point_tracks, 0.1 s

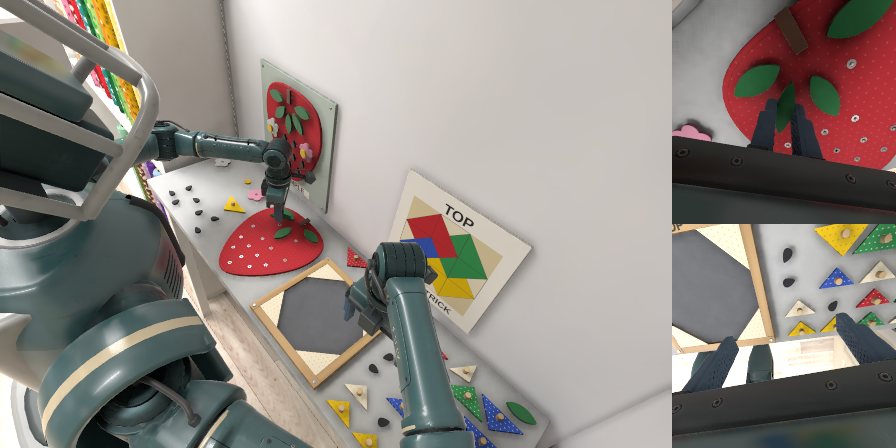R 68 203 623, -9 70 70, 72 54 -45, 110. L -165 -27 1002, -10 71 70, -7 70 -71, 17. Base. Camera 742, 9 -71 -70
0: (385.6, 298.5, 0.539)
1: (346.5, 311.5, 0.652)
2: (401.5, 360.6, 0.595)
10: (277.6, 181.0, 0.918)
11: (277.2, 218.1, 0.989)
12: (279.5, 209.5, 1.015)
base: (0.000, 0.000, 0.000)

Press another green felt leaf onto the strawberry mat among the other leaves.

0: (385.6, 298.7, 0.539)
1: (346.5, 311.6, 0.652)
2: (401.5, 360.8, 0.595)
10: (276.8, 185.8, 0.924)
11: (276.8, 221.2, 0.998)
12: (278.5, 214.5, 1.018)
